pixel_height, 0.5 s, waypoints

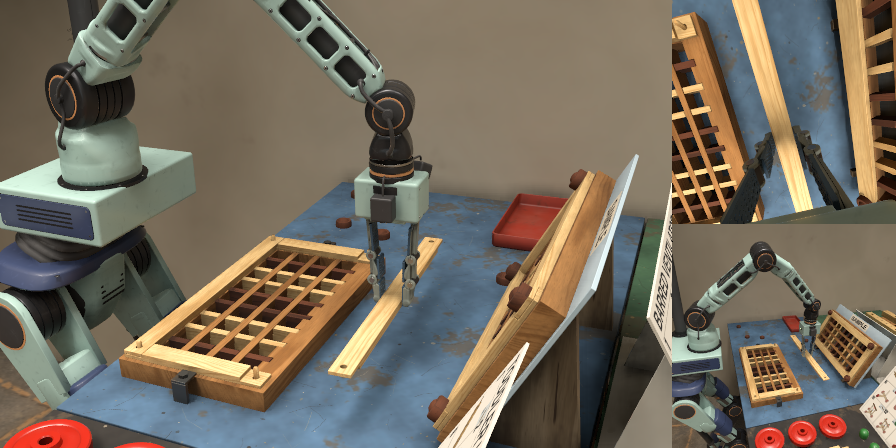R 68 557 1081, 1 100 0, 93 -1 -37, 31. Base. Camera 658, -1 38 92, 100 3 0

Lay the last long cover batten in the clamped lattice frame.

R326276099501504501469 B500500500
